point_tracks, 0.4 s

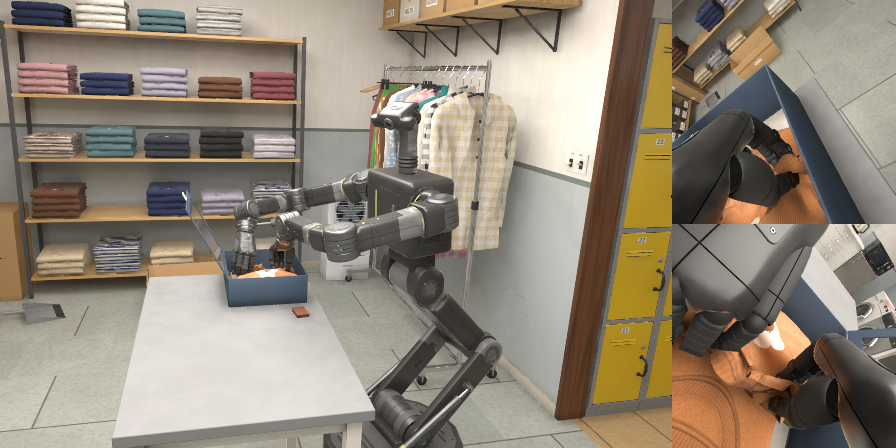R -304 169 1900, -16 97 17, 25 21 -95, 4, tips 16 35 125, 23 53 126, 4 55 126, -12 47 122, -28 49 109. L -171 166 1933, -3 98 21, 28 21 -94, 5, tips 16 -37 124, 23 -56 126, 4 -57 126, -13 -51 122, -27 -51 109. Base. Camera 713, 4 -97 -26
0: (250.2, 238.6, 1.880)
1: (245.0, 271.8, 1.911)
2: (245.7, 273.8, 1.889)
3: (0.016, 0.035, 0.125)
4: (0.023, 0.053, 0.126)
5: (0.004, 0.055, 0.126)
6: (-0.012, 0.047, 0.122)
7: (-0.028, 0.049, 0.109)
10: (285.8, 237.2, 1.908)
11: (286.2, 272.1, 1.922)
12: (284.8, 270.0, 1.945)
13: (0.016, -0.037, 0.124)
14: (0.023, -0.056, 0.126)
15: (0.004, -0.057, 0.126)
16: (-0.013, -0.051, 0.122)
17: (-0.027, -0.051, 0.109)
base: (0.000, 0.000, 0.000)

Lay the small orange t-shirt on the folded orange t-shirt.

0: (250.1, 238.5, 1.883)
1: (245.0, 271.7, 1.914)
2: (245.6, 273.4, 1.895)
3: (0.016, 0.039, 0.122)
4: (0.021, 0.060, 0.126)
5: (0.004, 0.064, 0.126)
6: (-0.013, 0.063, 0.123)
7: (-0.030, 0.065, 0.111)
10: (285.7, 237.3, 1.910)
11: (285.9, 271.8, 1.927)
12: (284.8, 270.1, 1.946)
13: (0.016, -0.037, 0.122)
14: (0.021, -0.062, 0.125)
15: (0.004, -0.065, 0.125)
16: (-0.014, -0.066, 0.123)
17: (-0.030, -0.067, 0.111)
